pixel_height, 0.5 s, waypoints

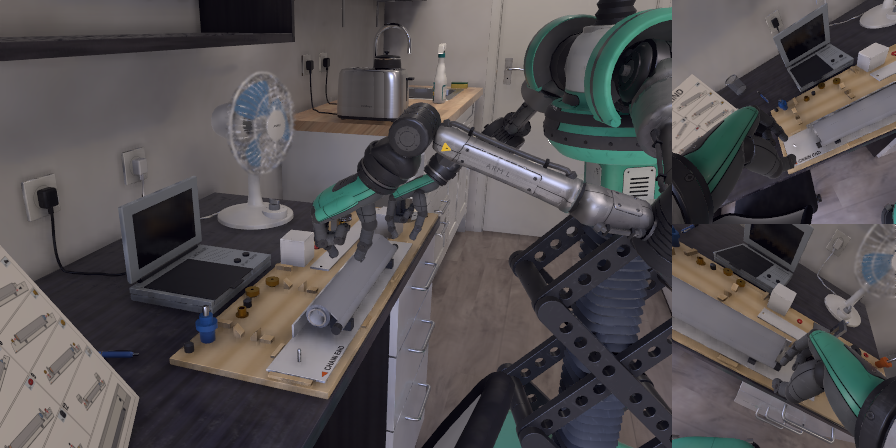R 149 432 1180, -6 98 -21, -95 0 31, 13, tips 15 27 124, 15 66 125, 6 44 74, -10 40 66, -22 39 59. L 14 307 766, 7 98 18, 95 -1 -32, 13, tips 15 -27 125, 15 -66 125, 6 -44 75, -10 -41 66, -22 -39 60. Base. Camera 511, 0 33 94, 100 0 0

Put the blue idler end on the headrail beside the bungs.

R403233080501500500501t500500500i500500500l500500500 L344254200501500500499t500500500i500500500m500500500r500500499l500500500 B525618588
